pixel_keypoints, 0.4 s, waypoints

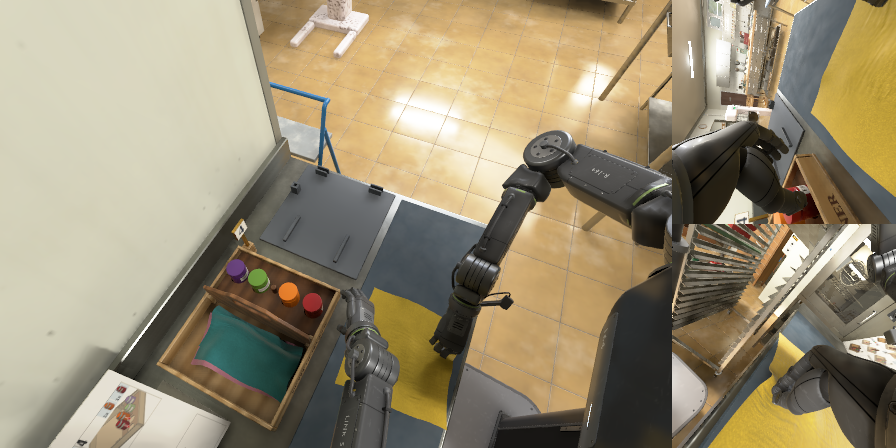R 256 283 791, -2 61 80, -43 72 -55, 0, tips 12 36 104, 18 43 106, 3 43 105, -11 42 102, -24 44 92. L 24 199 764, -48 21 85, -42 80 -44, 50, tips 12 -8 104, 18 -70 106, 3 -71 105, -11 -71 102, -23 -73 92. Base. Camera 857, -3 -52 -85

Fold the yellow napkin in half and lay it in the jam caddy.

R625660504t501504499i499497499m500500500r500500500l500500500 L542634500504653502515614498t500500500i500500500m500500500r500500500l500500500 B500500500
